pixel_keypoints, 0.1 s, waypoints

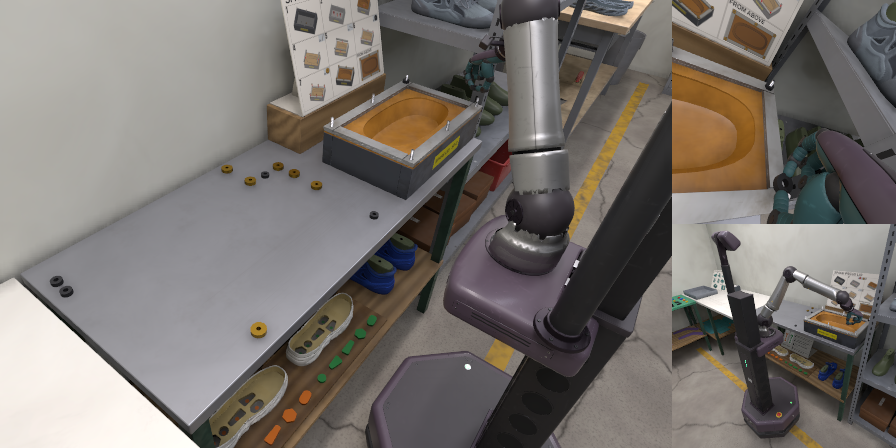R 397 -384 1314, -7 77 64, -41 -60 68, 8, tips 18 30 106, 18 62 108, 7 45 64, -10 41 58, -21 41 52. Base. Camera 1509, 7 -77 -64

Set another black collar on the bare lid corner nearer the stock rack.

R655236517644300519640295515t500502499i500497498m500500500r500500500l500500501 B500500500
